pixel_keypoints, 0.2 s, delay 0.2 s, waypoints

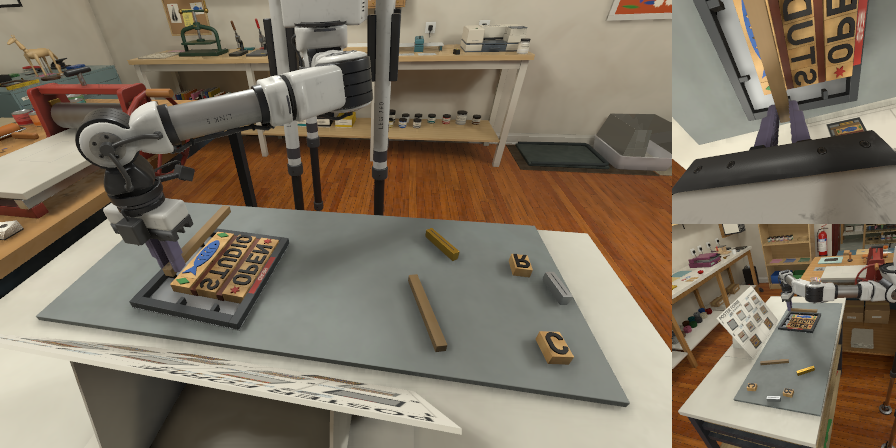R -285 67 549, 5 80 60, 97 11 -22, 16. Base. Camera 469, -4 -81 -59

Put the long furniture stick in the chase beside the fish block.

R289501547311579539325583542 B500500500
